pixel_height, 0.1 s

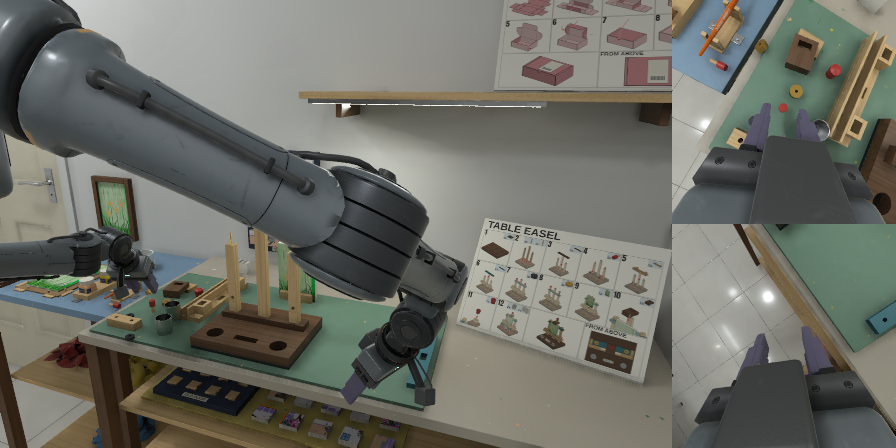R 46 504 679, -37 85 37, 71 1 70, 49. L -507 509 1103, 3 80 60, 100 -2 -3, 38. Base. Camera 605, 0 29 96, 100 0 0

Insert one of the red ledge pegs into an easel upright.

R360385101500500500500 L145286094504505501500 B500500500
